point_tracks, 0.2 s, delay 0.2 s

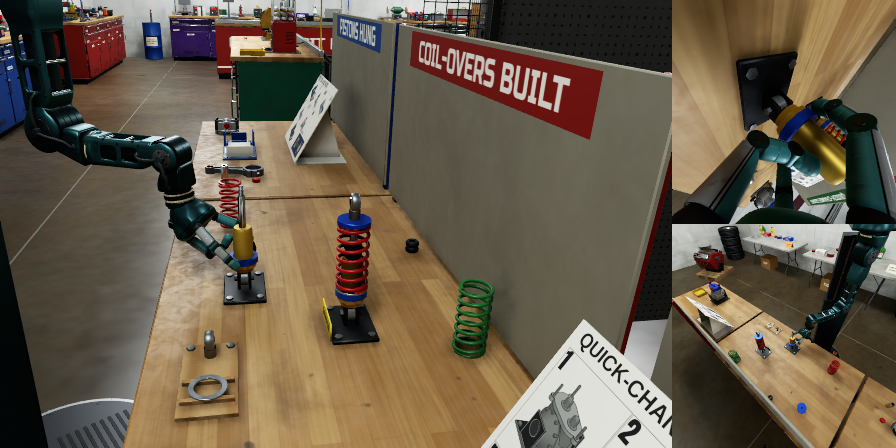R -208 74 1139, 69 72 5, 66 -60 -45, 59, tips 0 30 107, 40 23 155, -33 19 157. Base. Camera 566, 3 -93 -38
0: (190.5, 217.0, 1.132)
1: (221.4, 270.6, 1.156)
2: (243.8, 248.2, 1.121)
3: (0.000, 0.030, 0.107)
4: (0.040, 0.023, 0.155)
5: (-0.033, 0.019, 0.157)
base: (0.000, 0.000, 0.000)

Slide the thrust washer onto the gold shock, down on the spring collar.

0: (190.7, 217.0, 1.132)
1: (218.8, 273.4, 1.162)
2: (247.3, 244.9, 1.116)
4: (0.050, 0.029, 0.153)
5: (-0.051, 0.029, 0.155)
